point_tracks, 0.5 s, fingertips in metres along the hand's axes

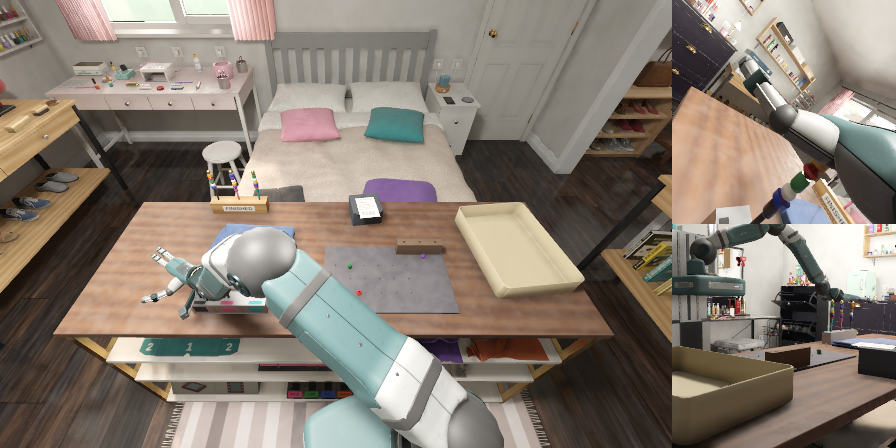R -455 162 868, -38 42 82, -72 -70 3, 90, tips 117 43 38, 27 142 98, 4 153 102. Base. Head -8 47. Camera 1680, 0 -70 -71
0: (177.7, 265.8, 0.769)
1: (193.4, 291.1, 0.866)
2: (167.1, 264.9, 0.869)
3 thumb: (0.117, 0.043, 0.038)
4 index: (0.027, 0.142, 0.098)
5 middle: (0.004, 0.153, 0.102)
base: (0.000, 0.000, 0.000)
head: (-0.140, 0.812)

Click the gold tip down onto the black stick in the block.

0: (178.8, 267.1, 0.767)
1: (194.3, 292.3, 0.865)
2: (168.1, 266.1, 0.868)
3 thumb: (0.118, 0.043, 0.038)
